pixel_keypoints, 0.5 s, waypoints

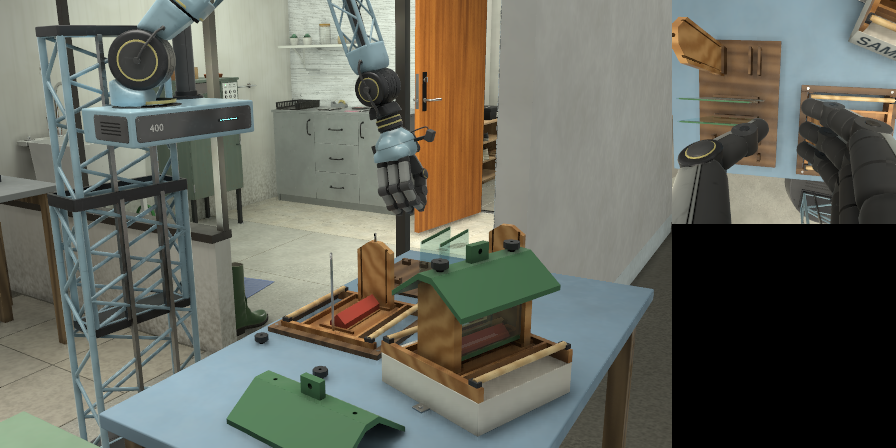R 184 -55 1616, 31 94 13, -56 30 -77, 36, tips 0 -31 176, 30 29 178, 0 29 178, -30 29 178. Base. Camera 609, -3 -97 -25

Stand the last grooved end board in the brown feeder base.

R625413545646474544639485549t500500500i500500500m500500500r500500500 B500500500
